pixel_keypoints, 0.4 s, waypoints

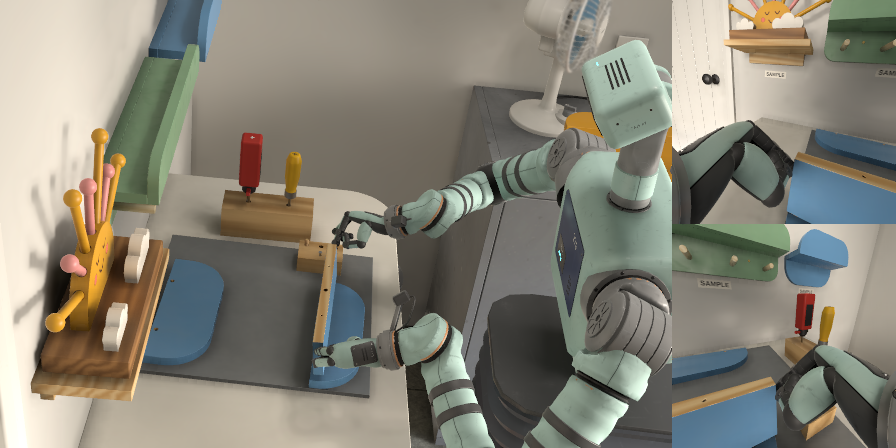R -2 46 1803, -68 73 6, -61 -61 51, 0, tips 18 37 67, 14 40 105, 5 37 62. L -28 215 1566, -61 12 78, 76 -19 62, 0, tips 18 -37 67, 15 -39 104, 5 -37 62. Base. Camera 1174, 11 -81 -57

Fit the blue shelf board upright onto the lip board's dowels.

R540469498501541498495532498t500500500i504486494m500500500 L529686502489685502480690502t500500501i503511495m500500500 B500499500
